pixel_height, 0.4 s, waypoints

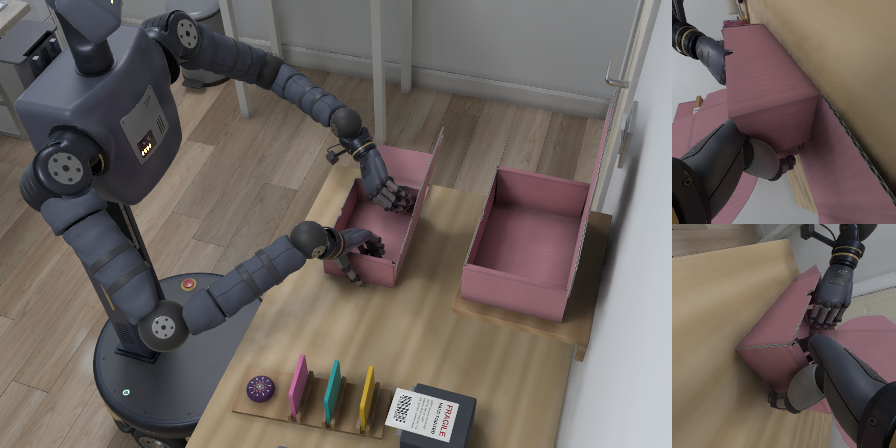R -24 1292 1028, 42 89 -17, 29 4 95, 54, tips 15 13 125, 20 83 125, 4 82 126, -13 79 121, -27 80 109. L 73 1282 1212, 80 57 -17, 23 -4 97, 14, tips 16 -32 124, 21 -61 125, 4 -60 126, -12 -62 122, -28 -63 109. Base. Camera 1313, -5 74 67, 100 6 0

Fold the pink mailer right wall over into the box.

R363270013498500501499t500501500i501501501m500500500r500500500l500500500 L404204018499501496495t499501500i500507500m500507499r500509499l500509500 B500500500
